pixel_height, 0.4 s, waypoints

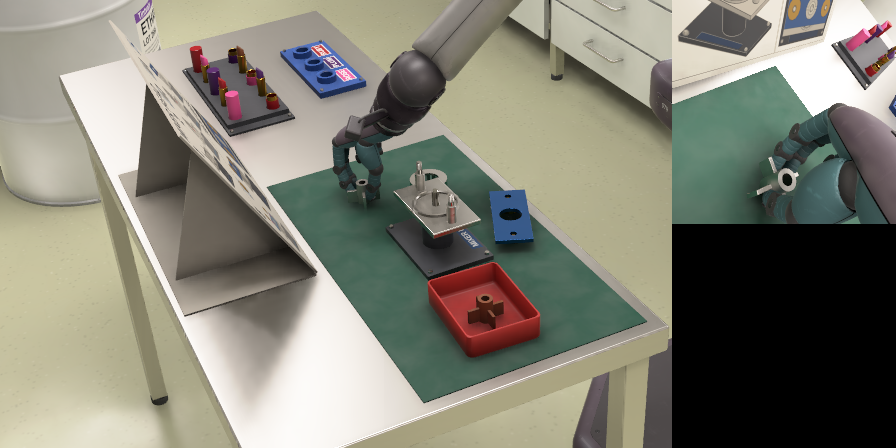R -49 878 1430, 0 100 0, -72 0 69, 17, tips 16 30 124, 23 60 125, 7 63 125, -10 41 62, -21 40 56. Base. Camera 903, -5 55 83, 100 10 0

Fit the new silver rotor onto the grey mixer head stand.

R362150095500485500485t502521493i499488496m499489496r500500496l500501497 B500500500
